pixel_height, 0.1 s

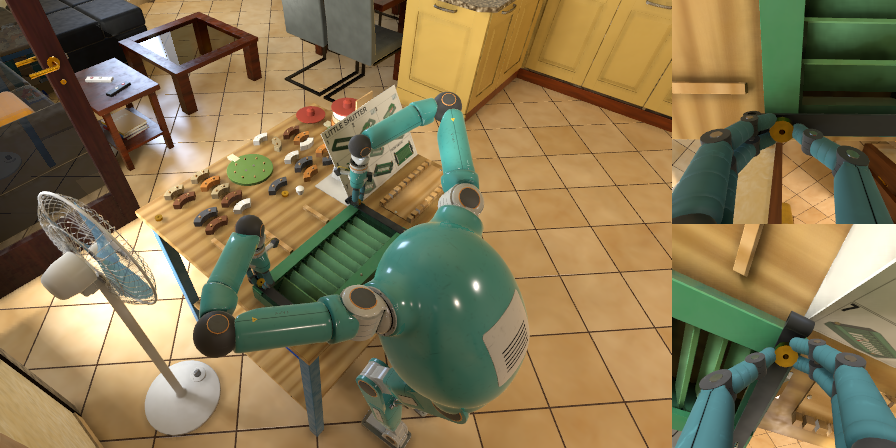R 71 1043 1056, -1 100 0, 23 0 97, 14, tips 0 -16 145, 12 14 145, -12 16 146. L -222 1044 717, 0 100 -1, 73 0 -68, 15, tips 0 16 144, 12 -16 145, -12 -15 146. Base. Camera 1122, 0 74 67, 100 0 0

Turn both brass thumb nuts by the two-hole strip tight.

R356199078500500500488t500499500i500500500m500500500 L260281079500501500488t500500500 B500500500
